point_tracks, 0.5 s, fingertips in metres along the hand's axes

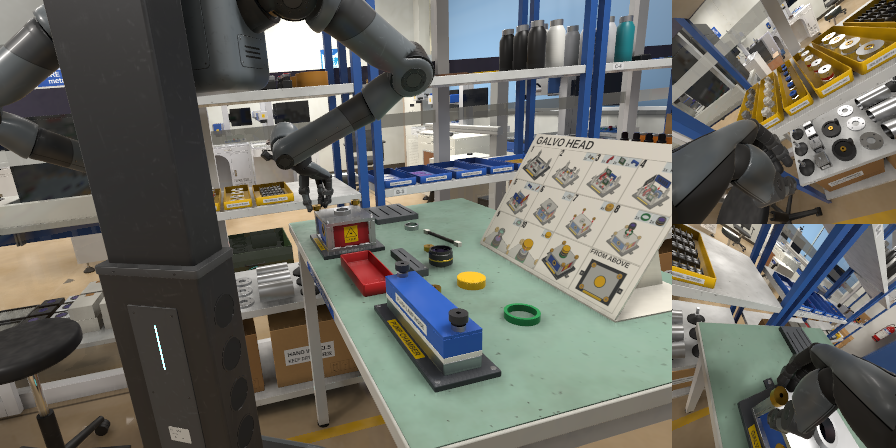R -57 -56 1192, 9 96 27, 65 -26 72, 35, tips 17 21 124, 26 72 125, 6 72 125, -13 41 64. L -536 -12 1256, 10 96 27, 46 20 -87, 12, tips 16 -32 123, 25 -61 124, 6 -61 125, -13 -40 67. Base. Camera 377, -8 -96 -28
0: (310.9, 161.3, 1.160)
1: (308.5, 205.5, 1.173)
2: (321.6, 201.1, 1.212)
3 thumb: (0.017, 0.021, 0.124)
4 index: (0.026, 0.072, 0.125)
5 middle: (0.006, 0.072, 0.125)
6 ring: (-0.013, 0.041, 0.064)
10: (148.2, 179.7, 1.223)
11: (157.4, 220.1, 1.242)
12: (156.5, 218.0, 1.270)
13 thumb: (0.016, -0.032, 0.123)
14 index: (0.025, -0.061, 0.124)
15 middle: (0.006, -0.061, 0.125)
16 ring: (-0.013, -0.040, 0.067)
base: (0.000, 0.000, 0.000)

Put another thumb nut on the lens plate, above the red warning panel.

0: (310.5, 157.6, 1.157)
1: (308.3, 201.9, 1.170)
2: (321.2, 197.7, 1.209)
3 thumb: (0.017, 0.022, 0.124)
6 ring: (-0.013, 0.040, 0.067)
15 middle: (0.006, -0.061, 0.124)
